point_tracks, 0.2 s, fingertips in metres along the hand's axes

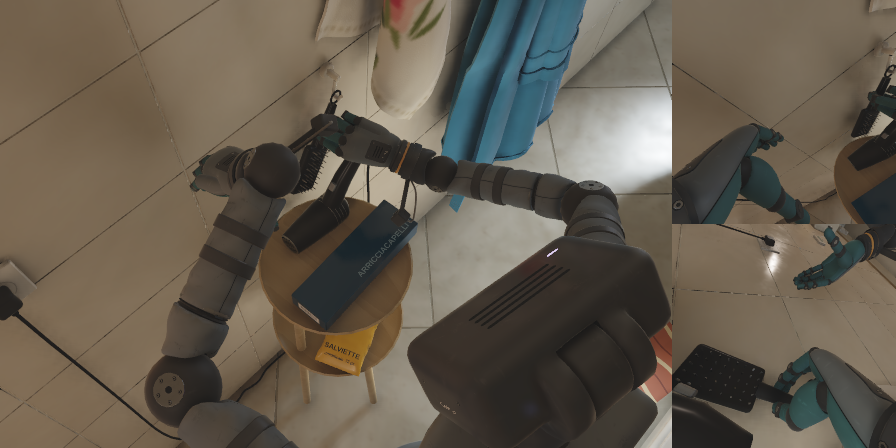R -21 -168 1168, -66 -49 57, -65 0 -76, 14, tips 12 27 124, 22 55 126, 8 57 126, -10 43 56, -22 42 51. L -131 -37 947, 2 49 87, 71 61 -36, 96, tips 15 12 123, 21 -106 124, 4 -106 125, -13 -107 122, -28 -104 102. Camera 1840, -2 -49 -87
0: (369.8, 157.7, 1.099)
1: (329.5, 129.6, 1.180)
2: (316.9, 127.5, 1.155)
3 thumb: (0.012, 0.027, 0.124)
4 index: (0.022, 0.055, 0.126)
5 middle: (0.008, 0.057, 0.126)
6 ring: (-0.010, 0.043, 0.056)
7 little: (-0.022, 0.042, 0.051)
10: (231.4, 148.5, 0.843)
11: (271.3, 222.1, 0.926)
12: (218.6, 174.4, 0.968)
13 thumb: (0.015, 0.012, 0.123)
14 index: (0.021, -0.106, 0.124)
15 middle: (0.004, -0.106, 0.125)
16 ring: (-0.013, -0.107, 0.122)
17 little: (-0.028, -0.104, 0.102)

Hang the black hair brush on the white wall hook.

0: (370.8, 159.6, 1.110)
1: (329.3, 128.0, 1.183)
2: (321.4, 128.3, 1.169)
3 thumb: (0.018, 0.061, 0.111)
4 index: (0.020, 0.039, 0.119)
5 middle: (0.005, 0.042, 0.118)
6 ring: (-0.011, 0.043, 0.056)
7 little: (-0.021, 0.041, 0.051)
10: (231.4, 148.7, 0.843)
11: (271.3, 222.1, 0.926)
12: (218.6, 174.4, 0.968)
